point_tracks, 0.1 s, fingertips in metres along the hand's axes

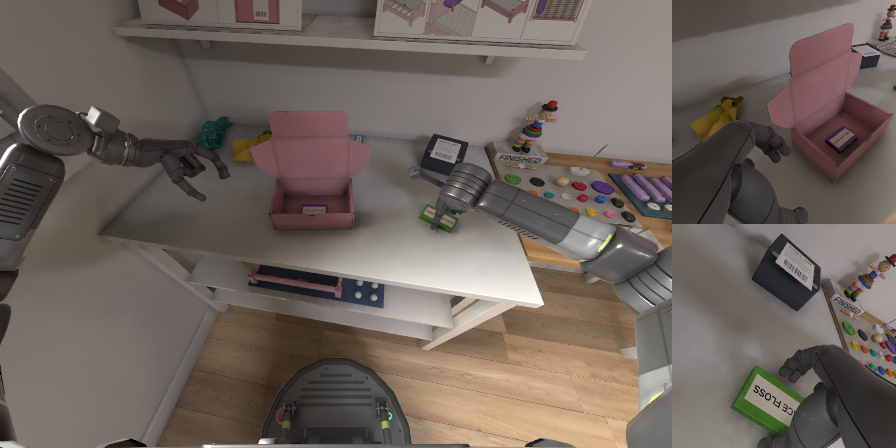R 295 -24 640, 0 61 79, 60 -64 49, 74, tips 15 3 124, 24 91 126, 7 91 125, -10 41 66, -21 39 59. L -277 -89 502, 47 66 59, -33 75 -57, 61, tips 15 -9 124, 24 -84 125, 7 -84 125, -10 -41 66, -22 -39 60. Base. Head 0 46. Camera 514, 0 -61 -79
0: (457.0, 182.4, 0.545)
1: (432.7, 224.9, 0.617)
2: (445.0, 204.5, 0.663)
3 thumb: (0.015, 0.003, 0.124)
4 index: (0.024, 0.091, 0.126)
5 middle: (0.007, 0.091, 0.125)
6 ring: (-0.010, 0.041, 0.066)
7 little: (-0.021, 0.039, 0.059)
10: (160.7, 135.4, 0.432)
11: (198.3, 195.5, 0.479)
12: (221.9, 171.9, 0.525)
13 thumb: (0.015, -0.009, 0.124)
14 index: (0.024, -0.084, 0.125)
15 middle: (0.007, -0.084, 0.125)
16 ring: (-0.010, -0.041, 0.066)
17 little: (-0.022, -0.039, 0.060)
base: (0.000, 0.000, 0.000)
head: (-0.001, 0.798)

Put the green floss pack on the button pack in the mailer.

0: (456.2, 183.9, 0.548)
1: (432.1, 226.0, 0.621)
2: (444.3, 205.6, 0.666)
6 ring: (-0.010, 0.041, 0.065)
7 little: (-0.021, 0.040, 0.059)
10: (160.7, 135.4, 0.432)
11: (198.3, 195.5, 0.479)
12: (221.9, 171.8, 0.525)
14 index: (0.024, -0.085, 0.125)
17 little: (-0.021, -0.039, 0.059)
